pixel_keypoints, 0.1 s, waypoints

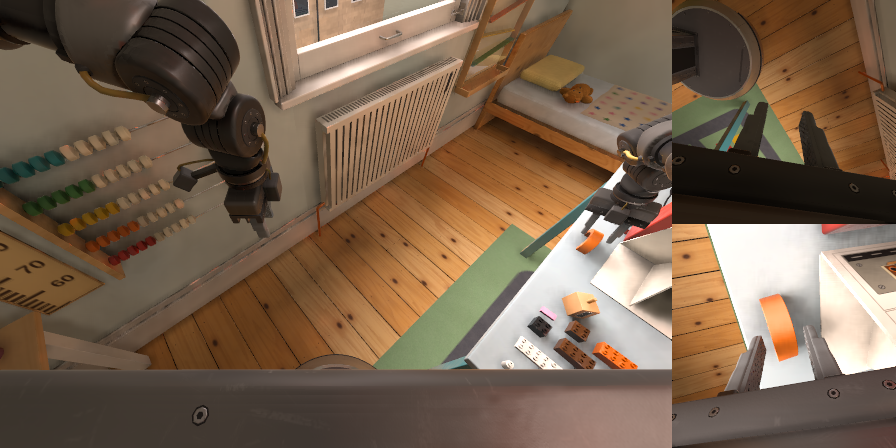R 707 26 681, 16 69 70, 67 44 -59, 43. L -134 -4 479, 0 58 82, 0 -82 58, 36. Base. Head 0 55. Camera 622, 0 -57 -82

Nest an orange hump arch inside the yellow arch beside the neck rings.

R788463500754511483764516520 L411427500431476503426516496 B500500501 E496499
